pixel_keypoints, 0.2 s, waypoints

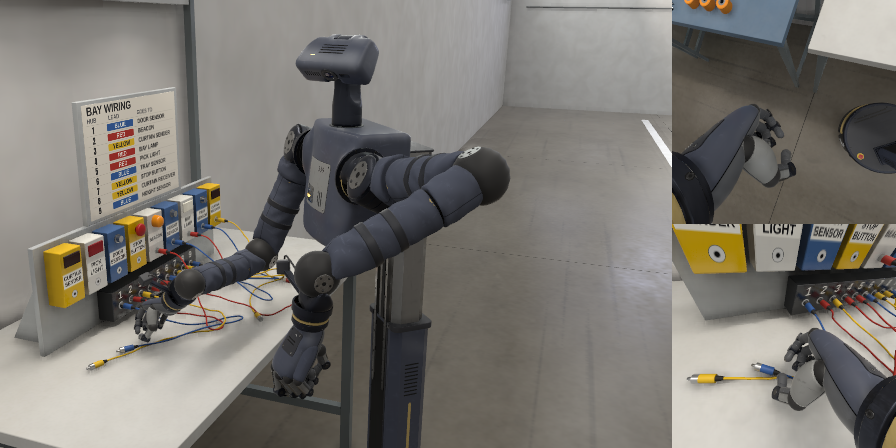R -497 288 1691, -43 90 3, -51 -26 82, 10, tips 17 29 106, 17 66 108, 6 44 74, -10 40 66, -21 39 60. L -44 273 1146, 37 70 61, 75 -61 26, 10, tips 17 -29 107, 17 -65 108, 7 -43 74, -10 -40 66, -21 -39 59. Base. Camera 803, 2 -96 -29

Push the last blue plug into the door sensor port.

R316616499299684496294676500t500500500i500500500m500500500r500500500l500500500 L445675500481726501466747499t500501499i500500500m500499500r500500500l500500500 B500500500
